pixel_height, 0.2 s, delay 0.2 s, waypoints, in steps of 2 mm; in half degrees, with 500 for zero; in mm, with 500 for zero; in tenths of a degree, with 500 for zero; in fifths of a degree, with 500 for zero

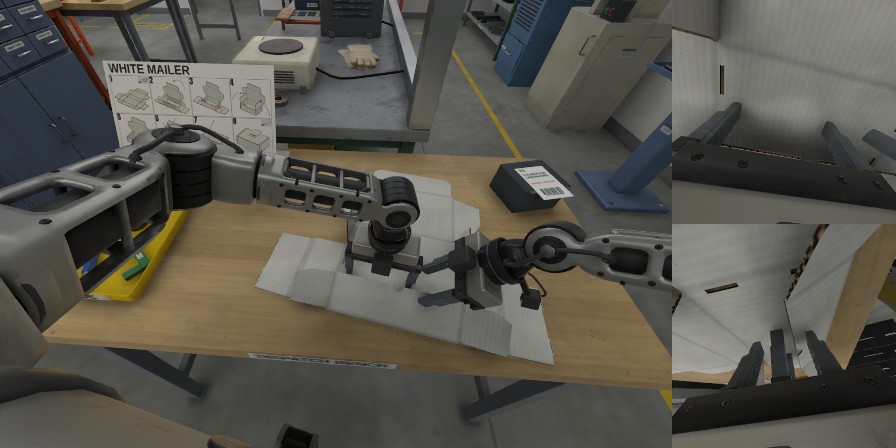R 171 457 256, -56 81 18, -26 3 -97, 58. L 88 490 293, 0 100 1, 96 0 -27, 109. Base. Head 16 49. Camera 1304, 0 75 66, 100 0 0

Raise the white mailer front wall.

R427284415503501496498 L376279402499500502501 B500500500
